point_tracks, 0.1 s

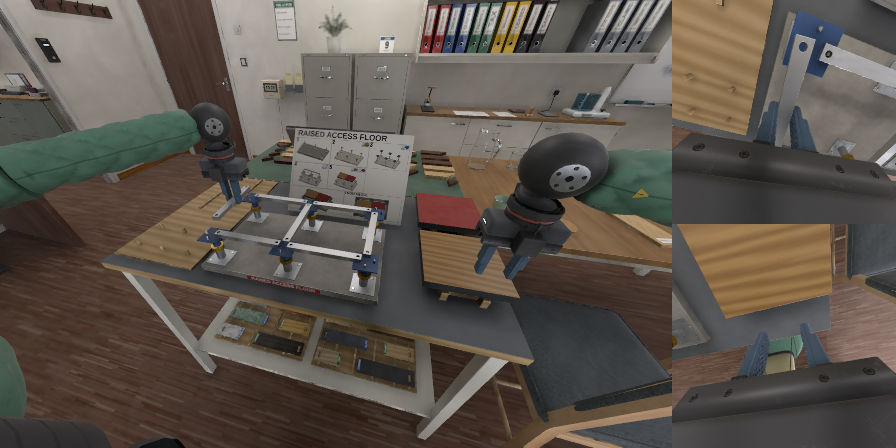R 308 88 435, 0 80 60, 97 15 -19, 42. L -301 -74 661, -1 80 60, 99 10 -12, 17. Base. Camera 454, 0 -80 -60
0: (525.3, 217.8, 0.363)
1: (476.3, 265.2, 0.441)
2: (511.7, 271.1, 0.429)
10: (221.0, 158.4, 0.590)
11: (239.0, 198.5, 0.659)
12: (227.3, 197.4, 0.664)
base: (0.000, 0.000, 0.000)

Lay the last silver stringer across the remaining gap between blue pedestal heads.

0: (525.3, 217.8, 0.363)
1: (476.3, 265.2, 0.441)
2: (511.6, 271.1, 0.429)
10: (221.1, 164.4, 0.582)
11: (237.8, 204.4, 0.651)
12: (229.6, 203.3, 0.656)
